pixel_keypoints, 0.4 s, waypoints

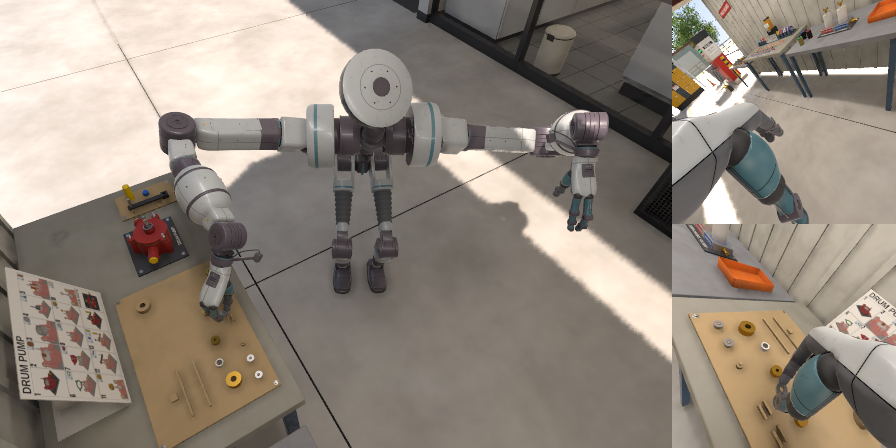R -344 268 1304, -1 68 73, -46 64 -61, 6, tips 21 38 153, 24 75 155, 9 55 80. L 709 -47 1327, 0 66 75, -2 -75 66, 119, tips 21 14 152, 30 -130 154, 6 -130 154. Base. Camera 1230, 0 -66 -75

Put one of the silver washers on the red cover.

R353546547364578542360584546t501507499i501495499m500500500 L743433500719452500735501500 B500500500
